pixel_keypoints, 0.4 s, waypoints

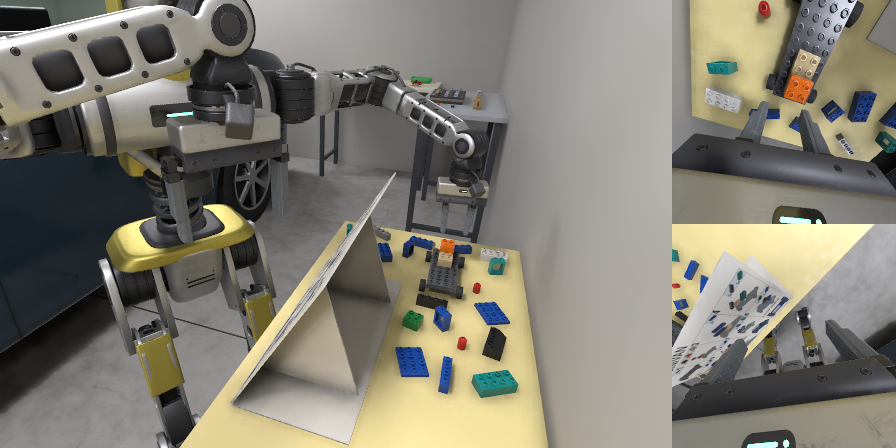R -122 -8 475, -3 89 45, -80 25 -54, 110. L 289 10 953, -3 89 45, -98 -11 16, 43. Base. Camera 532, 3 -89 -45

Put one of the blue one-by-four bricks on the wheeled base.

R389339500 L631451573605515561642515578 B500500500
